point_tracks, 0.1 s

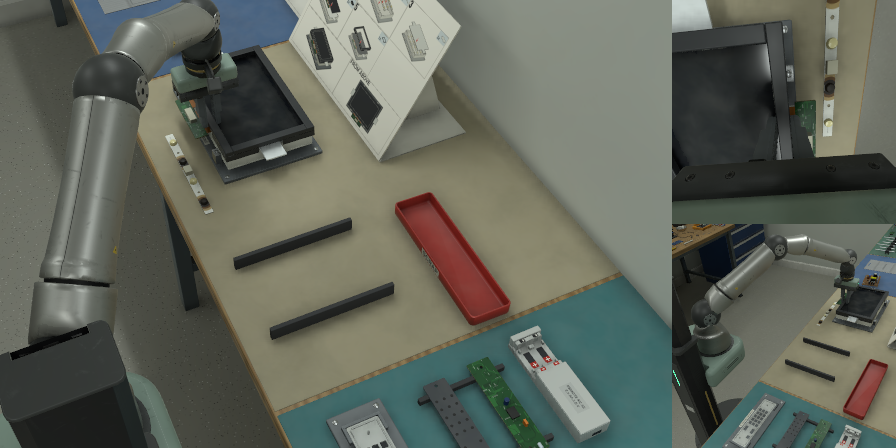R -236 -199 1741, 0 67 74, -90 31 -29, 14. Base. Camera 1220, 0 -67 -74
0: (202.3, 65.9, 1.652)
1: (217.7, 114.4, 1.746)
2: (200.4, 119.6, 1.736)
base: (0.000, 0.000, 0.000)

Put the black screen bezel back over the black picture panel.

0: (202.3, 66.1, 1.652)
1: (221.4, 113.4, 1.748)
2: (196.6, 120.8, 1.734)
